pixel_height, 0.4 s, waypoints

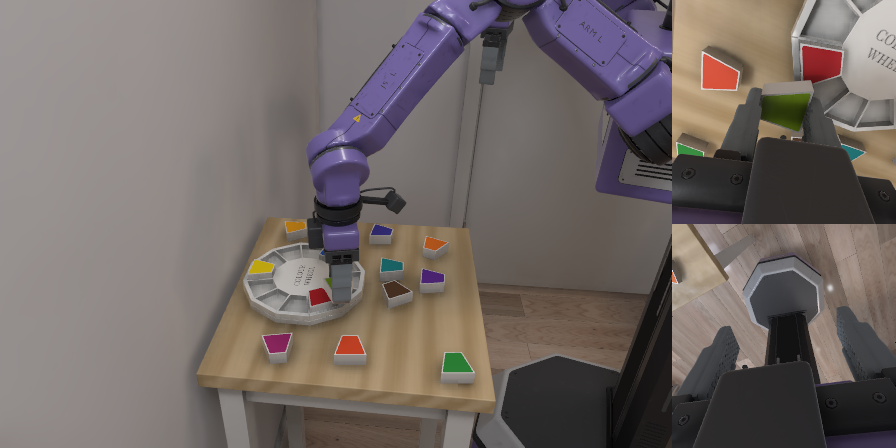R 315 313 1109, 0 100 0, 40 0 92, 94. L 1 522 678, 1 100 0, -10 0 100, 41. Camera 606, -1 52 85, 100 1 0

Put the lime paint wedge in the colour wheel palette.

R491070293500500500500 L293250083500441501487
